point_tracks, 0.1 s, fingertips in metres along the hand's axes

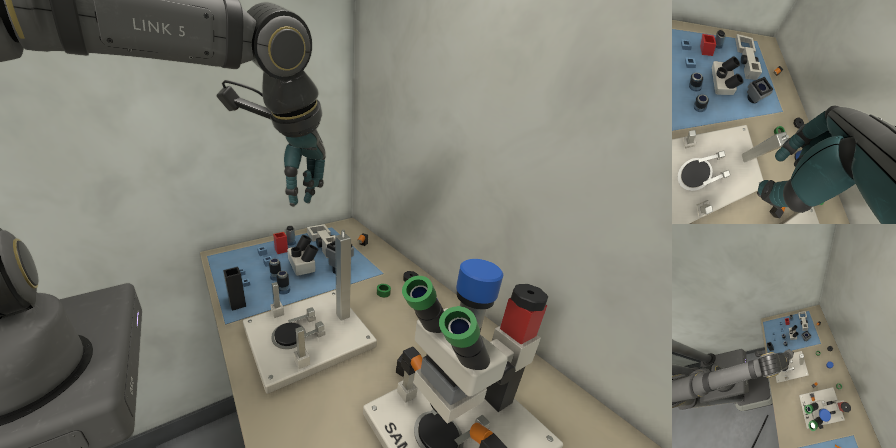R -54 -42 492, -16 95 28, 49 -17 86, 14, tips 12 21 104, 13 58 106, 5 37 62. Base. Camera 1284, -1 -90 -44
0: (310.7, 115.7, 0.458)
1: (293.6, 197.3, 0.478)
2: (306.3, 195.1, 0.507)
3 thumb: (0.012, 0.021, 0.104)
4 index: (0.013, 0.058, 0.106)
5 middle: (0.005, 0.037, 0.062)
base: (0.000, 0.000, 0.000)

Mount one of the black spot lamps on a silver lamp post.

0: (310.0, 115.5, 0.458)
1: (292.8, 197.1, 0.478)
2: (305.5, 194.9, 0.507)
4 index: (0.013, 0.057, 0.105)
5 middle: (0.005, 0.036, 0.062)
base: (0.008, -0.017, 0.000)
